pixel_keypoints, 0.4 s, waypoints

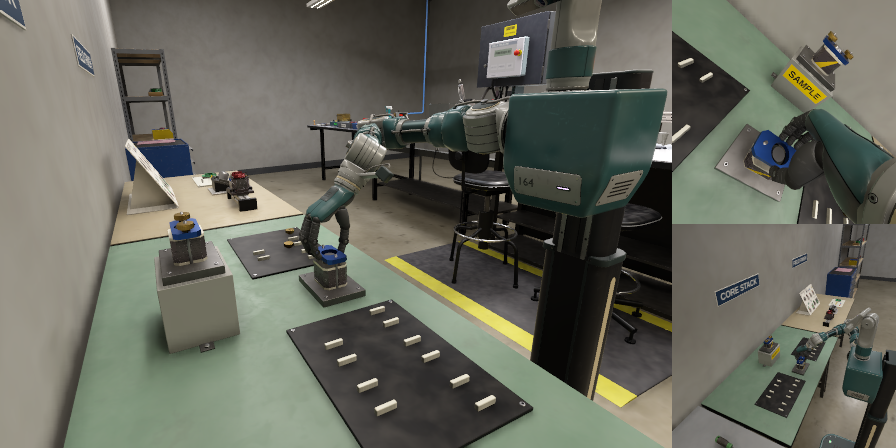R -16 57 816, 3 95 31, -89 17 -43, 41, tips 15 17 124, 21 73 126, 4 74 125, -13 73 122, -28 70 109. Base. Camera 390, -3 -95 -31

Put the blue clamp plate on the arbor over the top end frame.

R490462503501540499482546507t500515497i500491498m500496499r500498500l500500500 B500500500
